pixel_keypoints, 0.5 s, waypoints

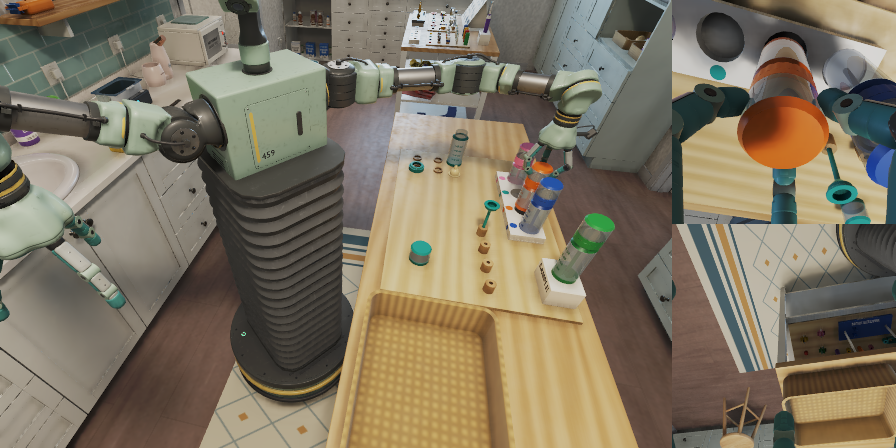R -365 78 487, 0 73 68, 79 -42 45, 142, tips 0 -82 147, 71 41 147, -71 41 147. L 602 -158 1035, 0 73 68, 54 57 -61, 52, tips 0 33 145, 29 -17 145, -30 -17 146. Base. Camera 780, 0 -73 -68

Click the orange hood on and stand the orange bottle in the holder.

R182485501 L721365501712427506696413497t500485495i480510492m520511493 B500500500
